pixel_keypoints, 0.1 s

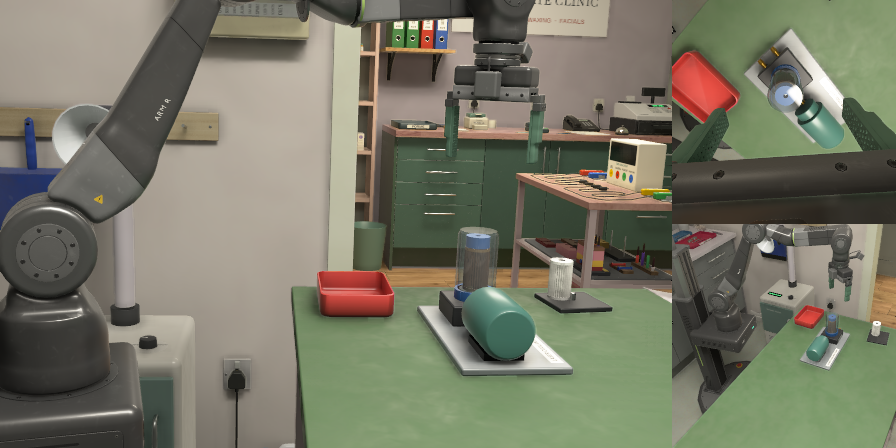R 224 -104 1104, -3 98 19, 86 12 -49, 110. Camera 352, 3 -98 -19

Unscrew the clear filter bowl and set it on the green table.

R655289494617410493681421496
